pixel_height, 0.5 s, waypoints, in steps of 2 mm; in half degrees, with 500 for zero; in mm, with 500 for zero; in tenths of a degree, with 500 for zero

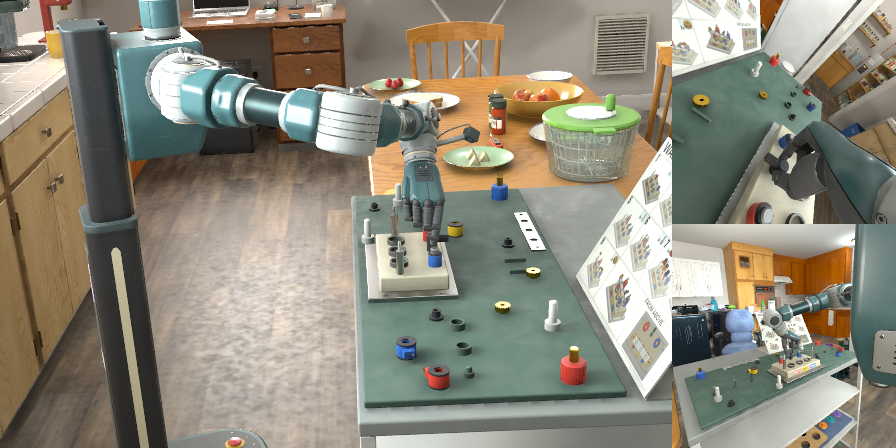R 145 664 1613, 0 100 -3, 2 -3 -100, 5, tips 16 33 124, 15 61 125, 6 45 63, -10 43 56, -22 42 51. Base. Camera 1548, -2 36 93, 100 5 0

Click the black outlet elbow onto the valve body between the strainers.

R431242435500500500495t504533485i507467483m500500501r500500500l500500500 B500500500
